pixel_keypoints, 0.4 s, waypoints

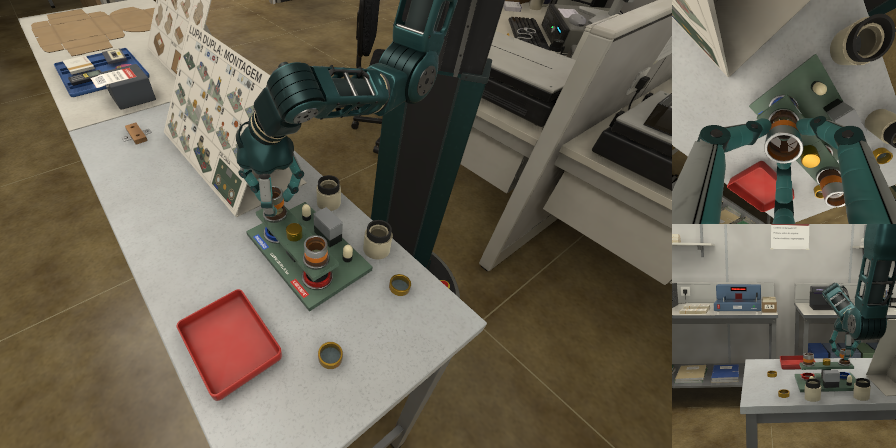R -119 -46 702, -1 69 73, 87 36 -33, 34, tips 0 -26 152, 22 13 152, -22 13 152. Base. Camera 588, 1 -69 -73

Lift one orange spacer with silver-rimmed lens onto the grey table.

R393374467397452468413462474t500507497i491495496m509495496 B500500500
